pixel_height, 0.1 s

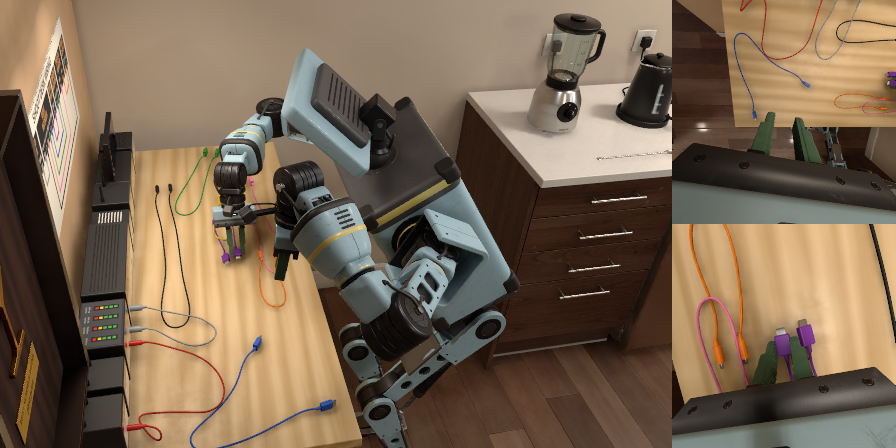R -218 1154 1431, 8 94 -34, -97 0 -23, 19. L -70 863 1015, -16 99 0, -1 0 100, 26. Base. Camera 1184, 3 59 80, 100 -5 0

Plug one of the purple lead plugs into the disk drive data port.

R231237068500510500491 L280268320 B500500500
